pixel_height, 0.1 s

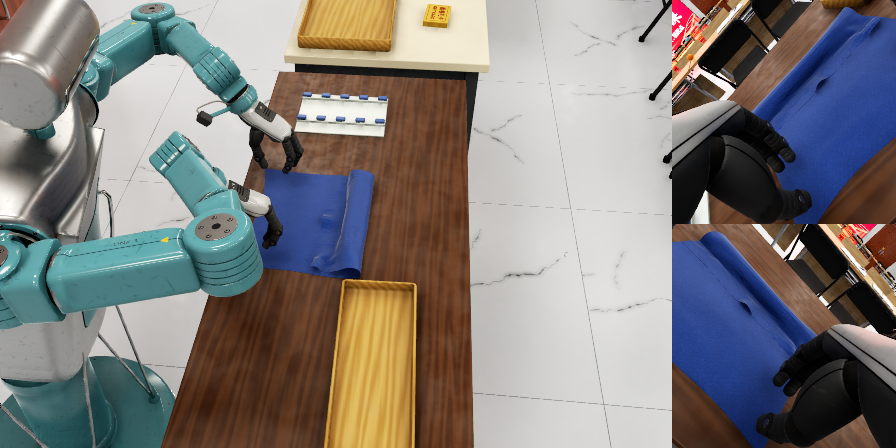R -164 944 965, 1 100 0, 100 -1 -3, 32, tips 15 23 125, 21 70 125, 4 70 125. L -137 943 1175, 0 100 0, -97 0 23, 31, tips 15 -24 124, 21 -70 125, 4 -70 125. Base. Camera 991, -1 69 73, 100 2 0

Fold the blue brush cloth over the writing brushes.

R255239041500500501501t500500500i500500500m500500500 L277166042500500500501t500500500i500500500m500500499 B500500500
